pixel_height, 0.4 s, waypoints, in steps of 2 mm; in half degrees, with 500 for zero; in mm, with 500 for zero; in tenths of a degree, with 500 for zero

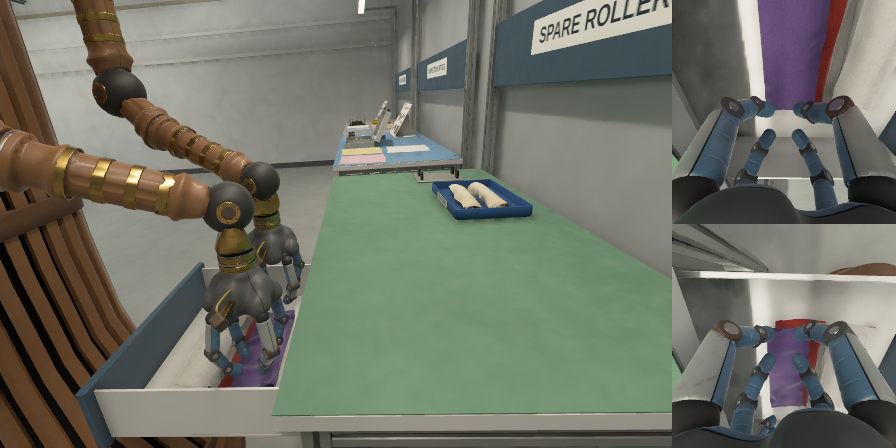R -182 434 508, 0 100 -5, -69 4 73, 44, tips 0 -32 179, 32 0 179, 0 32 179, -32 0 179. L -171 438 736, 0 100 6, -73 4 -68, 44, tips 0 32 179, 32 0 179, 0 -32 179, -32 0 179. Base. Camera 1186, -2 34 94, 100 7 0

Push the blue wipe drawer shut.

R251349384500500500502t500499500i500500500m500500500r500500500 L278286382500500500502i500500500m500500500r500500500 B500500500
